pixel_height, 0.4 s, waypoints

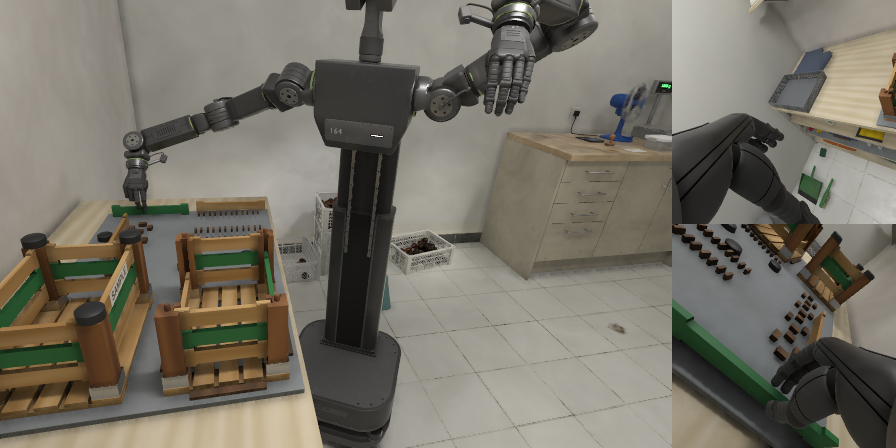R -599 518 1171, 0 100 0, 24 0 -97, 14, tips 12 25 105, 20 52 106, 5 52 105, -8 34 55, -18 33 50. L 255 70 647, 0 100 0, 27 0 96, 81, tips 13 10 103, 18 -89 104, 3 -90 105, -11 -90 102, -24 -88 86. Base. Camera 570, 3 42 91, 100 -7 0

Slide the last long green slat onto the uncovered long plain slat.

R143206044500500500486t500507500i500491499m500493500l501500499 L489103499 B500500500
